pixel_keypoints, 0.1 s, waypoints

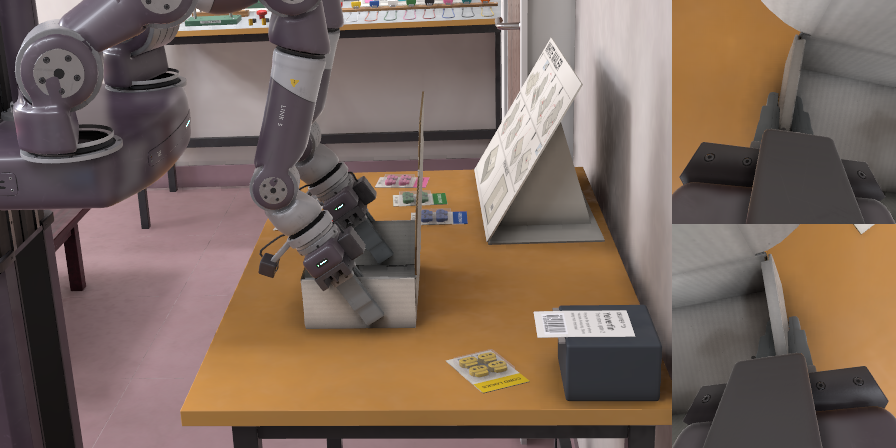R 50 120 1555, 59 78 21, -10 33 -94, 13. L 74 41 1770, 59 77 22, -9 33 -94, 15. Base. Camera 652, -5 -94 -33

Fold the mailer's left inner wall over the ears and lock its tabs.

R484527500535620498534632502 L501460503545557497547538507 B500501500
